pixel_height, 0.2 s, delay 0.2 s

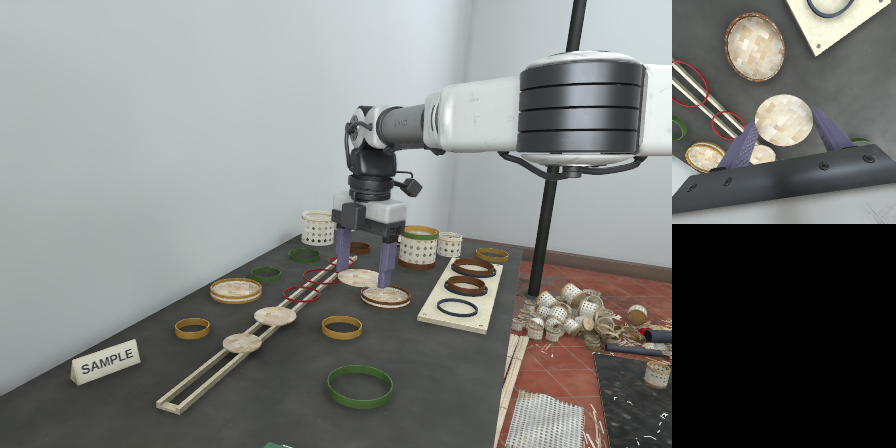R 57 276 775, -2 100 0, 73 1 -69, 76. Base. Camera 357, 1 25 97, 100 -5 0

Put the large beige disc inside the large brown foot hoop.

R400258082500500500497
